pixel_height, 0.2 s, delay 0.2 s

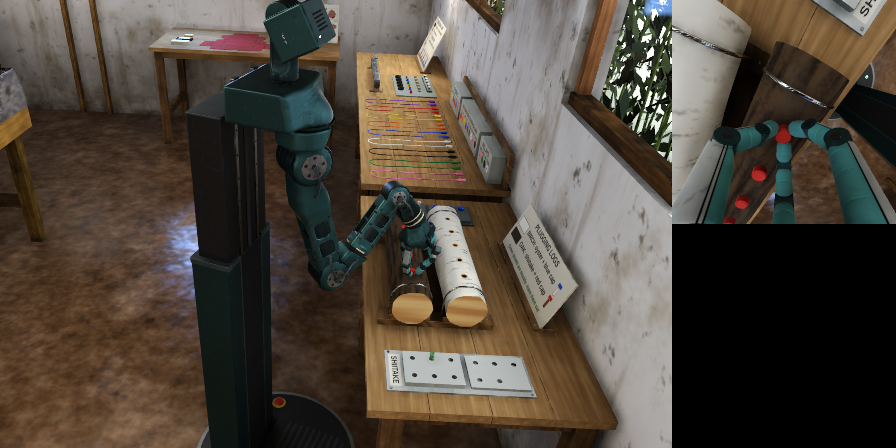R 258 917 1295, 0 100 0, -100 0 7, 16, tips 0 -17 152, 13 8 152, -15 9 152. Base. Camera 1063, 2 51 86, 100 -5 0

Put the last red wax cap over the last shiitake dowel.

R411268146500500500506t500496500i503501501m498501500
